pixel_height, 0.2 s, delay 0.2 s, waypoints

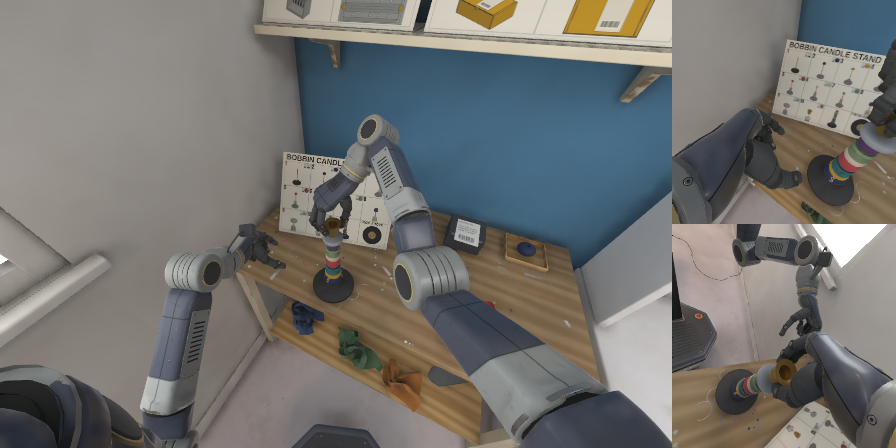R -8 438 435, 0 100 0, -91 0 -42, 28, tips 15 25 124, 24 69 125, 6 68 125, -10 43 56, -22 42 51. L -154 507 406, 59 77 25, 39 0 -92, 44, tips 15 -6 125, 15 -87 125, 6 -43 75, -10 -40 66, -21 -39 60. Base. Camera 705, 0 70 71, 100 0 0

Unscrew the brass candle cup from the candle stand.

R332226268500500500486t500505499i500497499m500498500r500500500l501500500 L276252198t500500500i500500500m500500499r500500500l499500500 B500500500
